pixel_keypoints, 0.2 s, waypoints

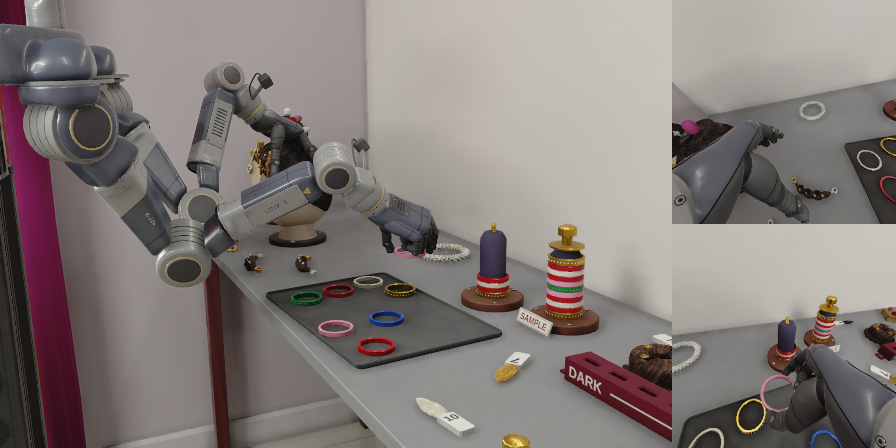R 136 42 1312, 12 68 72, 98 2 -18, 37, tips 15 9 125, 15 79 125, 6 43 69, -10 41 61, -22 40 55. L -86 -121 1559, 25 97 -4, -75 17 -64, 96, tips 15 12 123, 21 -106 124, 4 -106 125, -13 -107 122, -28 -104 102. Base. Camera 1209, -3 -97 -22

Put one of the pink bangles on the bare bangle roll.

R593435495585507494608507495t500505500i500496500m500500500r500500500l500500500 L445335500 B500500500
